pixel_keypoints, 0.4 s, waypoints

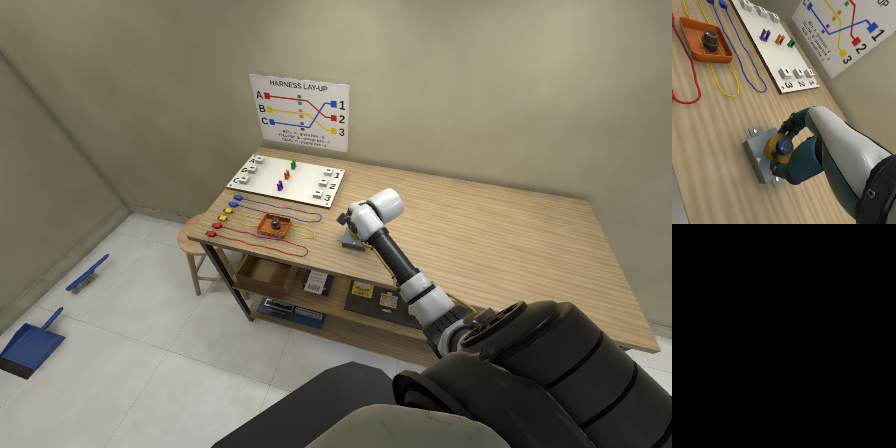R 66 17 846, -1 66 75, -34 -71 62, 40, tips 15 20 124, 24 76 125, 6 75 126, -10 41 57, -22 41 52. Base. Head -31 48. Camera 713, 0 -66 -75

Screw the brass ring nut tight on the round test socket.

R523466501517514508523500494t503522495i498487497m500487497r500501499l500500499 B500500500 E501500
